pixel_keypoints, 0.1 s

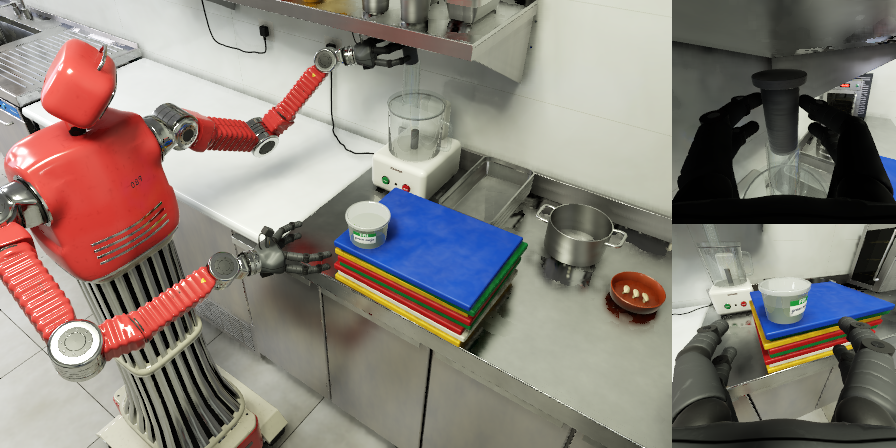R -62 53 1355, 84 -23 49, 54 52 -67, 122, tips 19 -70 146, 18 69 147, -18 69 147, -18 -69 147. L 202 -517 1592, 96 -9 -25, -12 68 -72, 37, tips 18 22 146, 18 -31 150, -18 -39 146, -18 39 146. Camera 1117, -4 -77 -64

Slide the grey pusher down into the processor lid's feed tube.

R431549500459507502490555498t500501500i500501500m500499500r500500499 L529242498569242505569232498t500497499i500505499m500500500r500500500
